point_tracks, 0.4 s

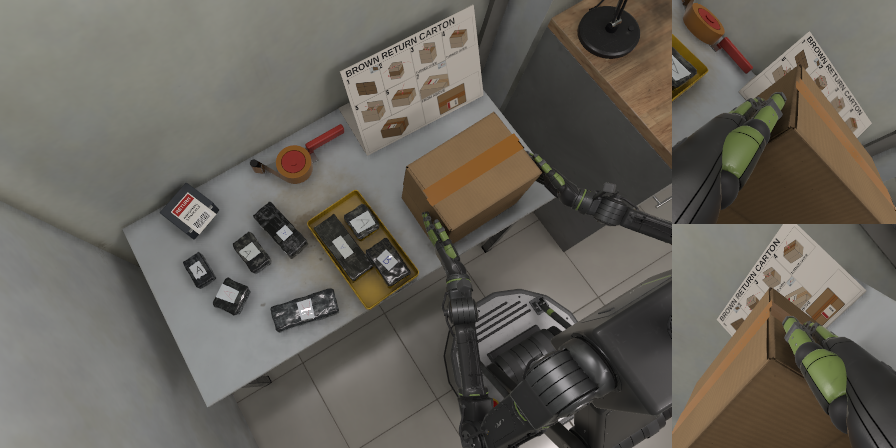R 487 -99 1353, -98 17 8, -12 -90 42, 30, tips 55 104 74, 26 144 97, 5 153 102, -17 145 98, -39 121 88. L 330 6 1331, 56 -78 27, 81 46 -36, 30, tips 56 -104 75, 26 -143 97, 4 -153 102, -18 -145 97, -40 -122 86. Base. Camera 1482, -6 -28 -96
0: (567.3, 176.9, 1.343)
1: (523.3, 193.5, 1.342)
2: (518.1, 177.1, 1.364)
3: (0.055, 0.104, 0.074)
4: (0.026, 0.144, 0.097)
5: (0.005, 0.153, 0.102)
6: (-0.017, 0.145, 0.098)
7: (-0.039, 0.121, 0.088)
10: (439.4, 262.5, 1.298)
11: (471.8, 229.7, 1.322)
12: (454.4, 220.7, 1.340)
13: (0.056, -0.104, 0.075)
14: (0.026, -0.143, 0.097)
15: (0.004, -0.153, 0.102)
16: (-0.018, -0.145, 0.097)
17: (-0.040, -0.122, 0.086)
base: (0.000, 0.000, 0.000)

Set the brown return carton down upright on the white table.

0: (571.0, 165.5, 1.284)
1: (524.8, 183.7, 1.287)
2: (518.9, 169.2, 1.318)
3: (0.056, 0.104, 0.074)
4: (0.026, 0.143, 0.096)
6: (-0.017, 0.144, 0.099)
7: (-0.040, 0.123, 0.085)
10: (442.3, 249.0, 1.243)
11: (476.4, 216.5, 1.271)
12: (458.6, 209.5, 1.297)
16: (-0.018, -0.144, 0.098)
17: (-0.040, -0.123, 0.085)
